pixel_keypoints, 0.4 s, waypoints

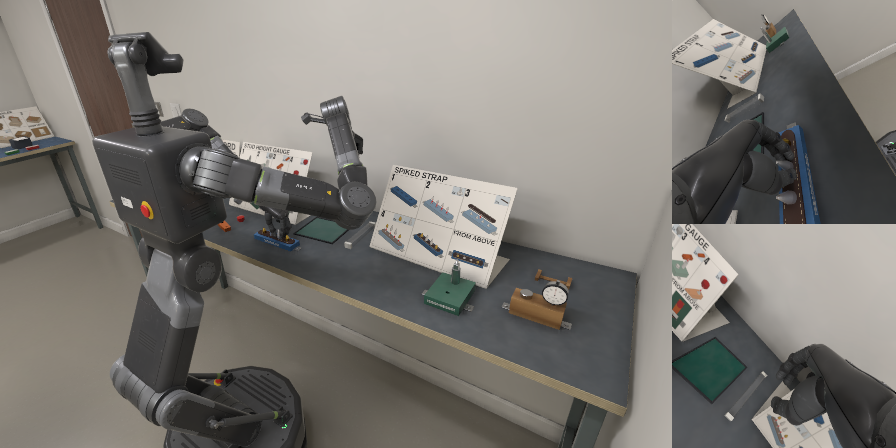R 32 -194 1249, 6 89 46, 36 -45 82, 24, tips 15 27 124, 24 66 125, 7 66 125, -10 40 66, -21 39 59. L -212 38 1407, 6 89 46, -94 -10 31, 12, tips 15 -33 125, 24 -58 126, 6 -61 125, -10 -43 56, -21 -42 51. Base. Camera 699, -7 -89 -45

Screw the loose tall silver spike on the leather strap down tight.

R507357500t500500500m500500500r500500500l500500500 L438470499437515493448512506t500505499i500493500m500495500r500502505l500502505 B500500500
